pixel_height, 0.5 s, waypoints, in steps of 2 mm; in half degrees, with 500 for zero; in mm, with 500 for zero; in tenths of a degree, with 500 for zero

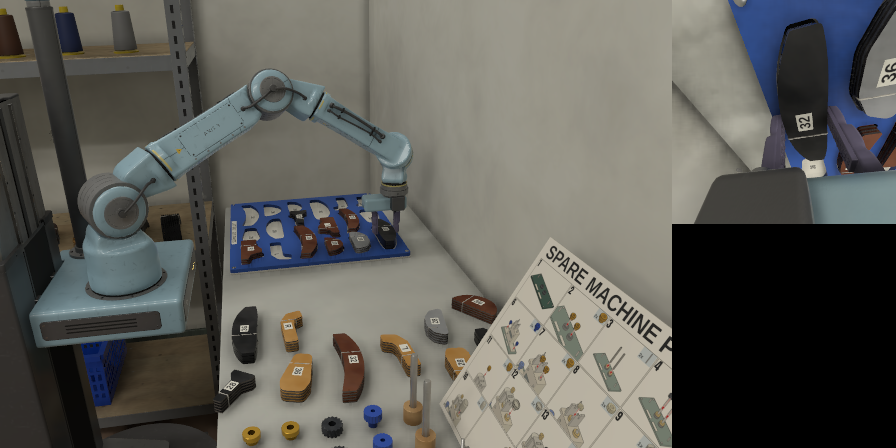R 129 550 1345, 0 100 0, -99 0 -16, 42. Base. Camera 1367, -1 37 93, 100 3 0

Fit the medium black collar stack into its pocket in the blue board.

R392229405500500500492
